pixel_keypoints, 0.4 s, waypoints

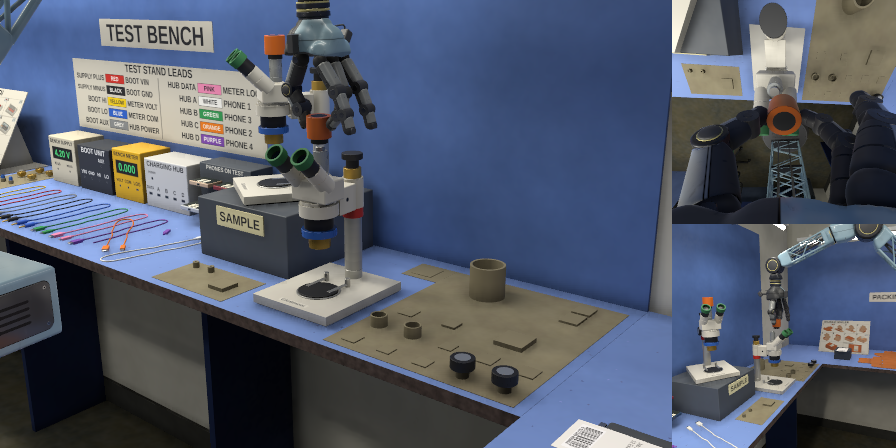R -31 -193 1455, 5 96 28, 76 15 -63, 38, tips 0 -32 175, 30 94 177, 0 29 177, -30 95 177. Base. Camera 599, -2 -96 -29

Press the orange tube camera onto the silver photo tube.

R479241509473339505491341511t500527490i500500500m500461483r500500500 B500500500
